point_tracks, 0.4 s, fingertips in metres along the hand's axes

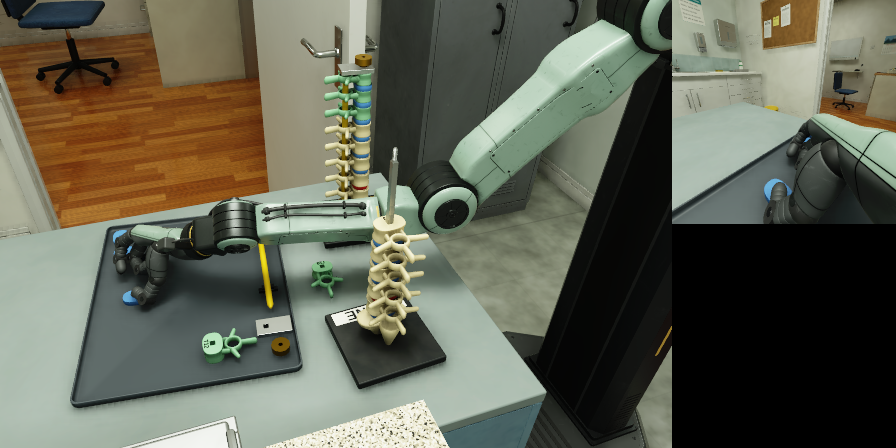R -373 110 962, -55 79 26, -62 -60 51, 28, tips 23 23 128, 22 89 130, 8 52 90, -14 49 80. Base. Camera 686, 0 -80 -60
0: (157.8, 231.5, 0.931)
1: (132.1, 293.4, 0.949)
2: (120.7, 275.6, 0.974)
3 thumb: (0.023, 0.023, 0.128)
4 index: (0.022, 0.089, 0.130)
5 middle: (0.008, 0.052, 0.090)
6 ring: (-0.014, 0.049, 0.080)
base: (0.000, 0.000, 0.000)

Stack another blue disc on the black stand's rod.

0: (166.1, 245.9, 0.905)
1: (139.9, 309.6, 0.924)
2: (127.4, 290.0, 0.949)
3 thumb: (0.020, 0.020, 0.129)
5 middle: (0.008, 0.053, 0.089)
6 ring: (-0.014, 0.049, 0.079)
